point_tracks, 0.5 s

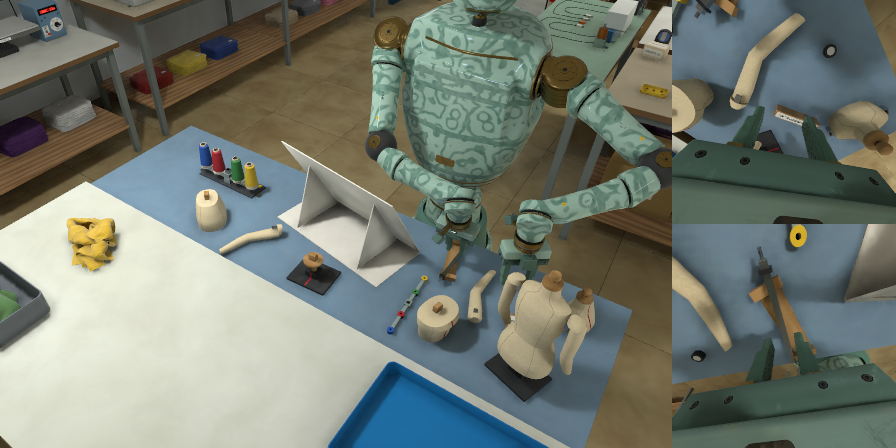R 347 72 1532, 12 62 77, -83 -37 43, 29. L 462 142 1358, 0 75 66, 100 -1 1, 53. Base. Camera 1135, 0 -75 -66
0: (457.2, 221.8, 1.439)
1: (462.7, 251.0, 1.521)
2: (447.0, 244.4, 1.542)
10: (525.7, 244.2, 1.279)
11: (528.9, 277.9, 1.358)
12: (500.4, 278.3, 1.357)
base: (0.000, 0.000, 0.000)

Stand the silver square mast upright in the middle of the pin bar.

0: (455.7, 231.4, 1.461)
1: (461.2, 259.6, 1.543)
2: (445.8, 253.0, 1.564)
10: (525.7, 244.2, 1.279)
11: (528.8, 277.9, 1.358)
12: (500.4, 278.3, 1.357)
